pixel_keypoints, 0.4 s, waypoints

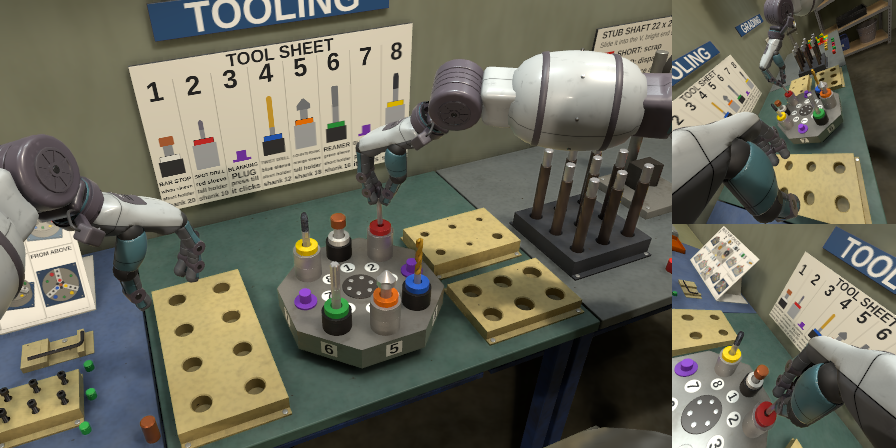R 83 -55 1050, 0 80 60, -78 -38 50, 0, tips 21 49 153, 34 67 155, 9 63 154. L -243 83 803, 3 82 57, -59 48 -65, 56, tips 21 -20 153, 34 -96 155, 9 -96 155. Base. Camera 766, -4 -82 -57

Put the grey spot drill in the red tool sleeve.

R547374505548462504539456504t500504499i499498499m500499499 L310481500306609498350563502t500500500i500500500m500499500 B500500500
